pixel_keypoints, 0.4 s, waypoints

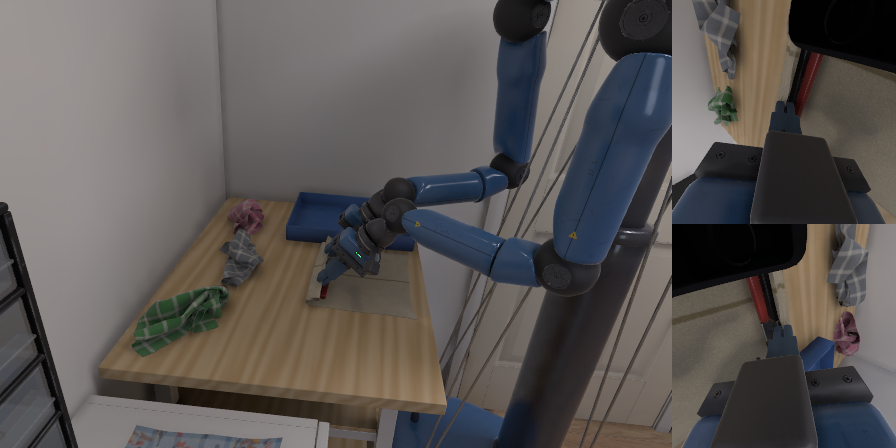R -13 63 1110, -71 60 37, -70 -67 -25, 2. L -26 119 992, -71 61 36, 70 67 25, 2. Base. Camera 583, 6 -90 -44

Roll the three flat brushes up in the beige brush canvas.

R532497502498540500494535502 L530536502492582500487576501 B500500500
